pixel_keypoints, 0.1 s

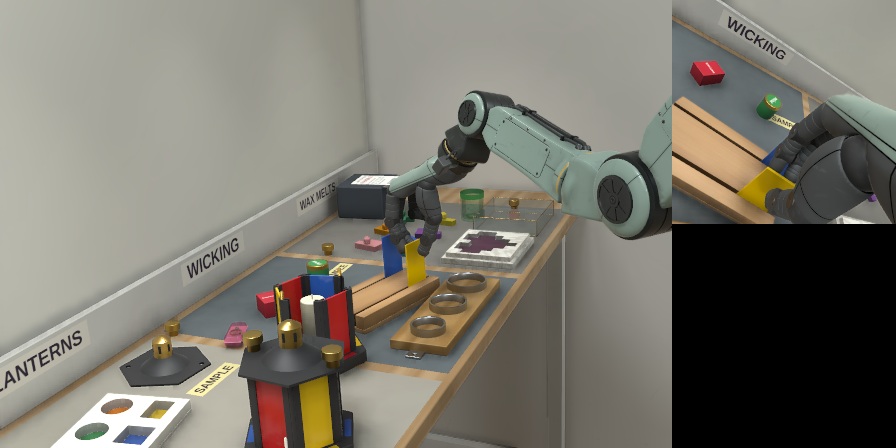R 132 33 1435, 3 94 33, -73 -21 66, 15, tips 19 39 148, 30 73 150, 8 74 150, -14 48 80. Base. Camera 562, -8 -95 -29

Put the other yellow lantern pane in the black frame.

R577426500585531501570525499t500503500i500496500m500496500r500500500 B500500500
